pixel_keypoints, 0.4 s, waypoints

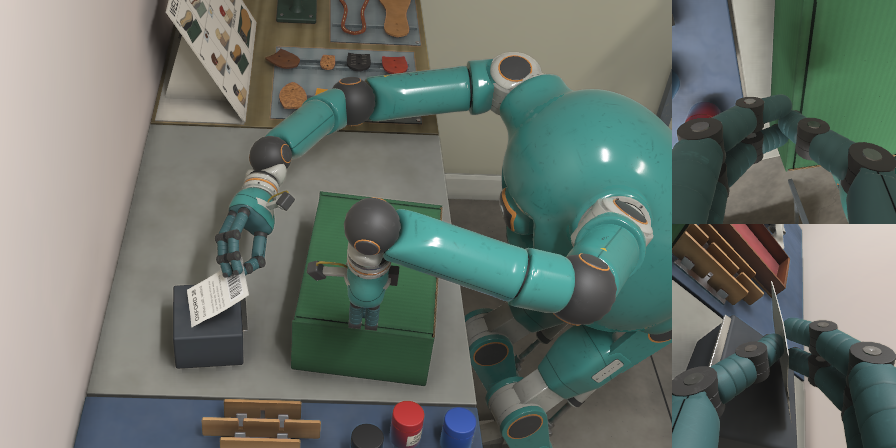R -159 72 1545, -19 81 -56, -56 -56 -61, 0, tips 0 -8 145, 12 7 147, -12 6 147. L 42 132 1427, -2 55 83, 11 -83 55, 0, tips 0 5 144, 12 -3 146, -12 -4 146. Base. Camera 1231, 5 -74 -67

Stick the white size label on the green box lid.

R431416480418512481408499479t500504498i500496498m500498499 L532571500529624500528642500t500499500i500501500m500501500 B500500500
